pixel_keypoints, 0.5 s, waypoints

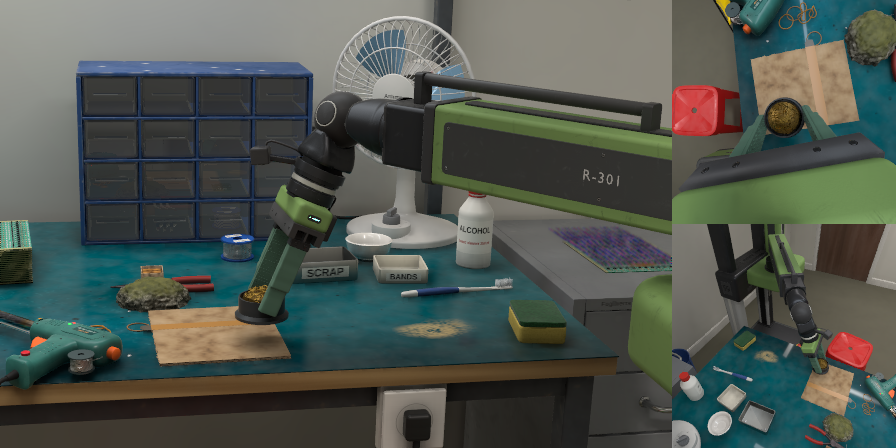R -95 97 1463, -40 91 13, -28 -26 92, 61. Camera 541, 3 -97 -26

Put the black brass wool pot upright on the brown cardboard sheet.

R421480505381607518389582513
